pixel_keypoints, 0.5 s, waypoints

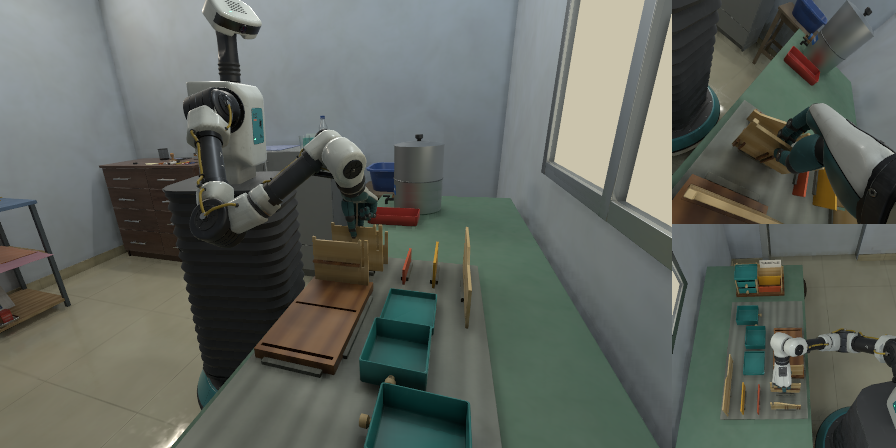R 48 20 823, 5 95 32, 33 -32 89, 1, tips 15 38 124, 23 54 125, 6 53 125, -9 38 59, -20 38 54. Base. Camera 411, -5 -95 -32

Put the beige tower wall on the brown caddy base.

R503367350508451366509448360t502517494i499492497m499492496r500500500l500501500 B500500500
